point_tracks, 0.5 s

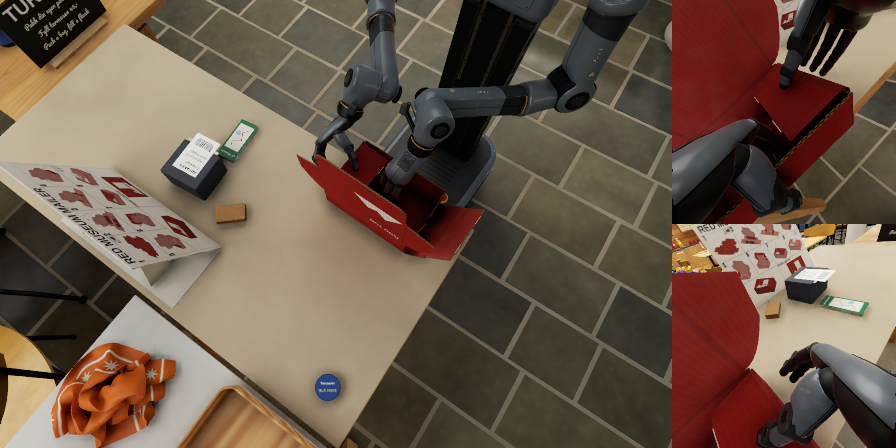R 5 -145 1072, 24 89 39, -91 7 40, 73, tips 21 -1 124, 27 88 125, 6 90 125, -16 87 121. L 164 -120 1105, 14 24 96, 70 -71 7, 46, tips 17 -16 124, 26 -77 124, 6 -78 124, -15 -79 121. Base. Camera 1821, -4 -35 -93
0: (325.5, 121.4, 1.025)
1: (353.5, 164.9, 1.053)
2: (320.6, 169.2, 1.090)
3: (0.021, -0.001, 0.124)
4: (0.027, 0.088, 0.125)
5: (0.006, 0.090, 0.125)
6: (-0.016, 0.087, 0.121)
10: (396.6, 160.7, 0.990)
11: (405.0, 169.4, 1.108)
12: (388.0, 186.6, 1.103)
13: (0.017, -0.016, 0.124)
14: (0.026, -0.077, 0.124)
15: (0.006, -0.078, 0.124)
16: (-0.015, -0.079, 0.121)
base: (0.000, 0.000, 0.000)

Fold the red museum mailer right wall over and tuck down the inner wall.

0: (326.5, 125.7, 1.009)
1: (353.6, 166.0, 1.063)
2: (327.1, 168.7, 1.093)
3: (0.017, 0.010, 0.124)
4: (0.027, 0.083, 0.125)
5: (0.006, 0.083, 0.124)
6: (-0.016, 0.082, 0.121)
10: (406.1, 166.3, 0.973)
11: (416.9, 171.9, 1.090)
12: (395.4, 193.8, 1.086)
13: (0.017, -0.011, 0.124)
14: (0.027, -0.090, 0.124)
15: (0.006, -0.084, 0.124)
16: (-0.016, -0.084, 0.121)
base: (0.000, 0.000, -0.001)
